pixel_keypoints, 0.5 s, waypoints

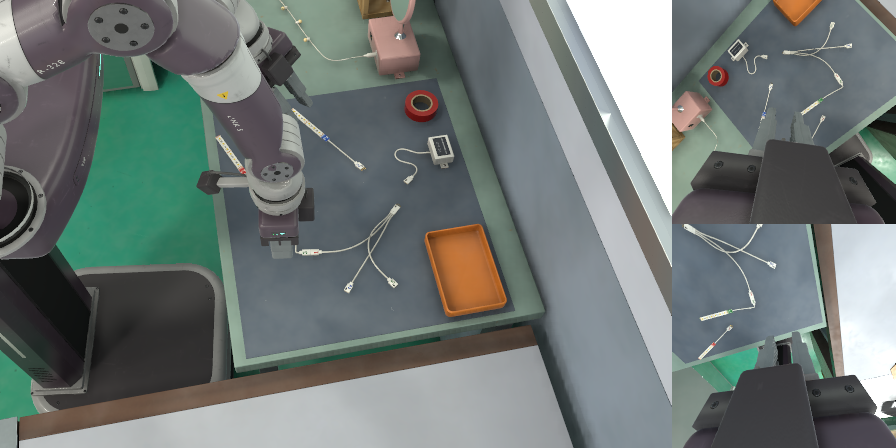R -76 24 1024, -2 50 87, 5 87 -50, 24. L -63 -183 1130, 45 54 71, -63 76 -17, 24. Base. Camera 1086, 1 -50 -87

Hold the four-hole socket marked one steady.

R471449602473493591474529593 L403288541450373523470347502 B500500500
